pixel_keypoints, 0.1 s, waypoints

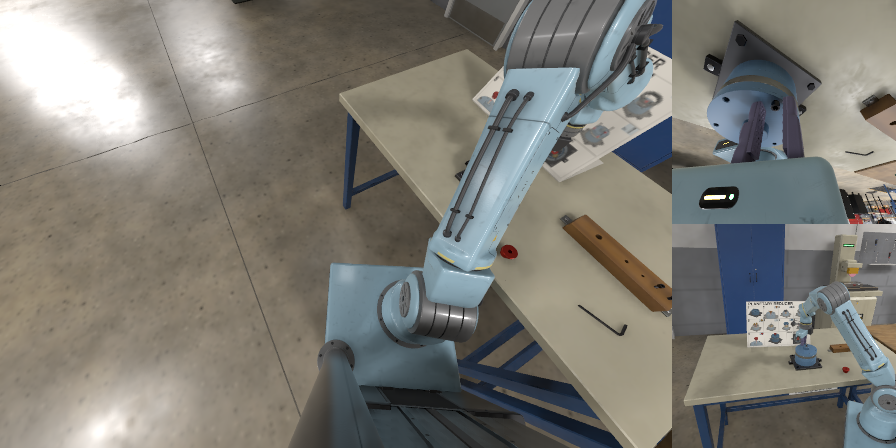R 527 -187 607, 0 43 91, 97 23 -11, 21. Camera 1428, 0 -43 -90

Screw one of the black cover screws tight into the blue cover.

R732334505686398491694386517
